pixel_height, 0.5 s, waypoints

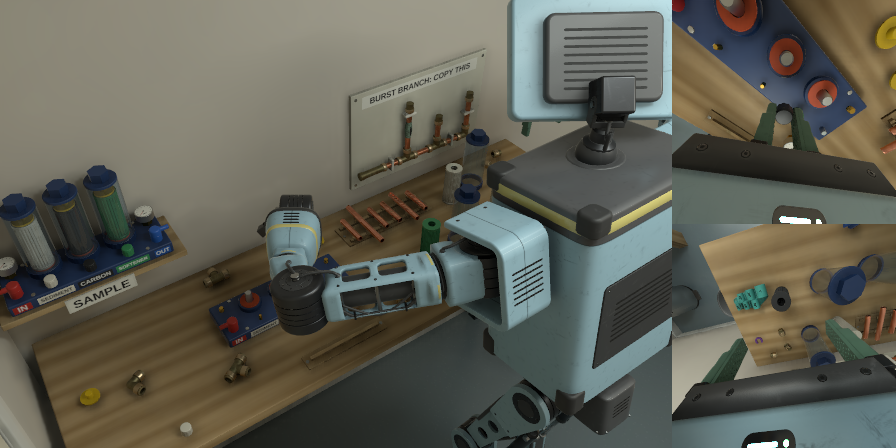R 532 918 1413, -1 100 0, -84 -1 -53, 110. L -107 1089 1032, -1 100 0, 47 1 89, 22. Base. Camera 1190, -1 67 75, 100 2 0

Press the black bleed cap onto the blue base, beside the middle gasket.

R541123272 L289290080499500500478 B500500500
